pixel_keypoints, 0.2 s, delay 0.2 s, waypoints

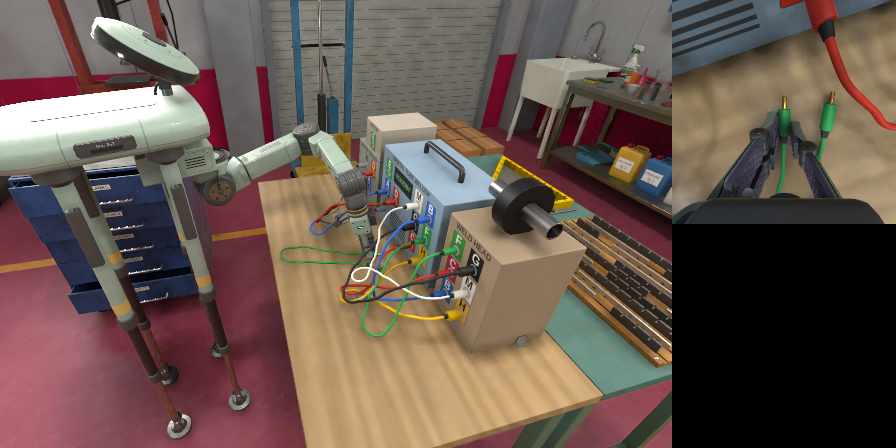R 103 82 1119, 26 80 54, -6 57 -82, 15. Base. Camera 1549, 0 -82 -57

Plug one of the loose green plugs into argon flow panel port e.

R523482489532525485532531496 B500500500
